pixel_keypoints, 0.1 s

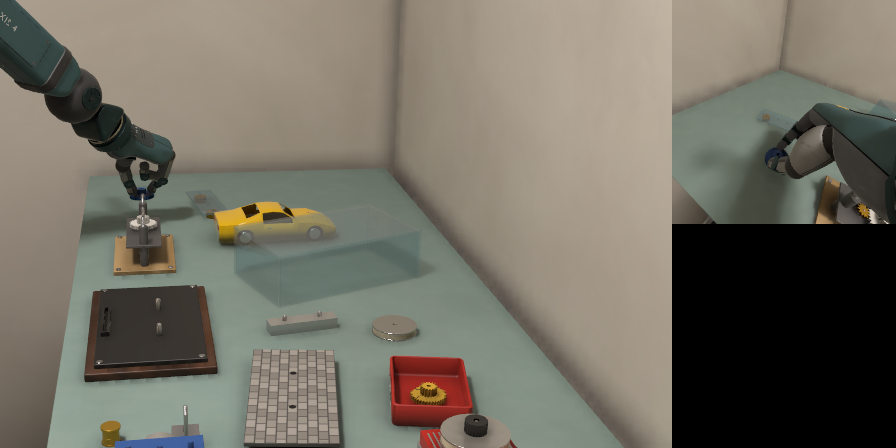R -300 -59 1547, -22 66 72, 93 -8 35, 7, tips 15 31 125, 15 61 126, 6 44 65. Base. Camera 512, 3 -95 -32

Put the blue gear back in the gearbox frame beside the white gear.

R315332468303420471317420469t500508498i501492498m500500499 B500500500
